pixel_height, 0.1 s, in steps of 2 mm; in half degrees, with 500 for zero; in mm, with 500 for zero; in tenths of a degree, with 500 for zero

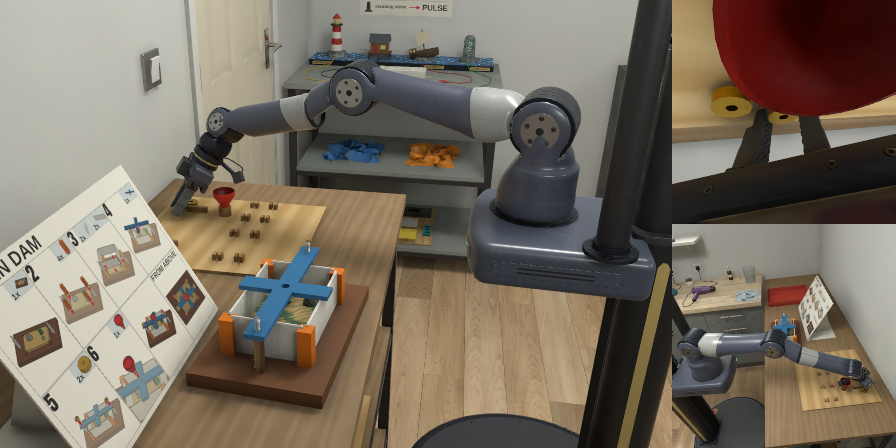R -362 628 1446, -54 83 -15, 27 0 -96, 28. Base. Camera 1492, 0 42 91, 100 -1 0

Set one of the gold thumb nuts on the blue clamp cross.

R175198442500500500473 B500500500
